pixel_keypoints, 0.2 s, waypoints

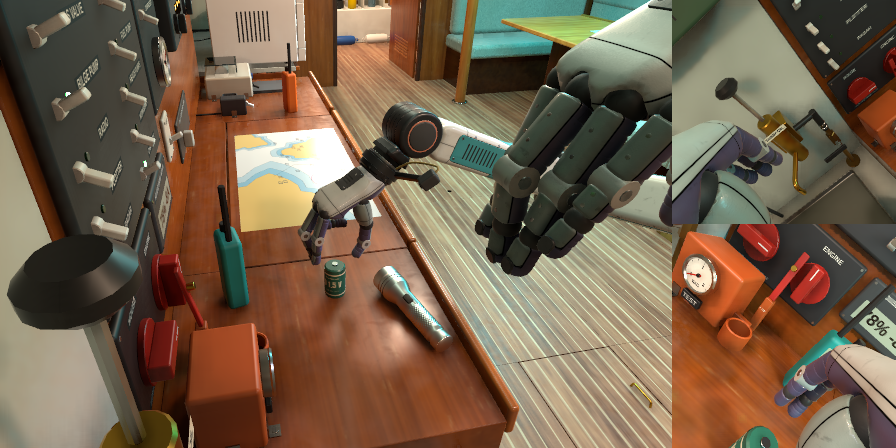R 0 44 753, -10 88 46, -94 8 -35, 55, tips 15 12 122, 24 82 123, 6 82 123, -9 31 78, -19 33 70. L 141 -4 267, 1 85 53, 98 -11 16, 93, tips 15 10 122, 21 -103 119, 4 -105 123, -13 -106 119, -28 -102 98. Camera 520, -1 -85 -53

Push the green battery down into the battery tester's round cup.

R507453513516553508482559517t500508500i500489500m500489500r500499499l500500501 L828135495837473497657507496
